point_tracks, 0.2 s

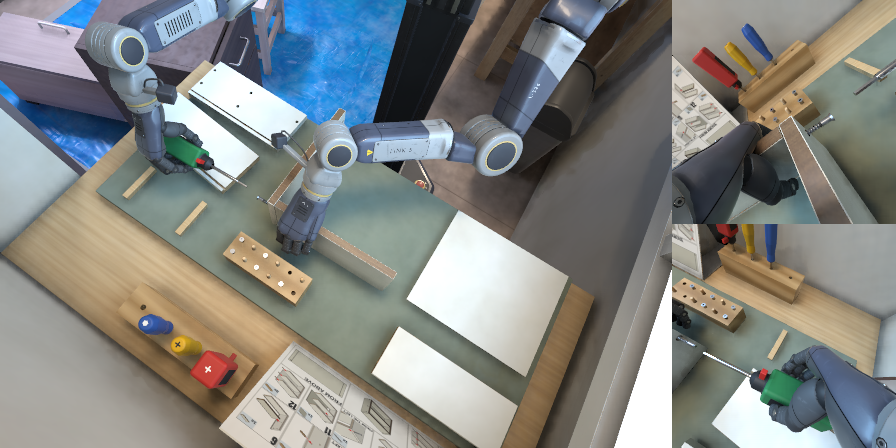R -300 -143 795, 42 14 90, -47 88 8, 36, tips 15 20 124, 21 71 126, 4 72 126, -13 71 122, -27 71 109. L -84 15 819, -5 32 95, 53 -79 29, 34, tips 15 -22 125, 21 -71 125, 4 -71 125, -13 -71 122, -27 -74 109. Base. Camera 840, 7 -35 -93
0: (139.0, 133.5, 0.688)
1: (195.8, 141.5, 0.793)
2: (183.8, 165.8, 0.798)
3: (0.015, 0.020, 0.124)
4: (0.021, 0.071, 0.126)
5: (0.004, 0.072, 0.126)
6: (-0.013, 0.071, 0.122)
7: (-0.027, 0.071, 0.109)
10: (291.9, 210.3, 0.705)
11: (302.4, 220.1, 0.826)
12: (288.2, 240.3, 0.811)
13: (0.015, -0.022, 0.125)
14: (0.021, -0.071, 0.125)
15: (0.004, -0.071, 0.125)
16: (-0.013, -0.071, 0.122)
17: (-0.027, -0.074, 0.109)
base: (0.000, 0.000, 0.000)

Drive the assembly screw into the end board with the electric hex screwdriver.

0: (139.7, 134.1, 0.688)
1: (194.9, 145.4, 0.794)
2: (186.0, 163.1, 0.798)
3: (0.014, 0.049, 0.116)
4: (0.020, 0.055, 0.121)
5: (0.005, 0.066, 0.124)
6: (-0.013, 0.068, 0.121)
7: (-0.026, 0.070, 0.109)
10: (292.0, 210.6, 0.707)
11: (302.4, 220.1, 0.829)
12: (288.3, 240.2, 0.813)
13: (0.015, -0.023, 0.125)
15: (0.004, -0.070, 0.126)
17: (-0.028, -0.073, 0.109)
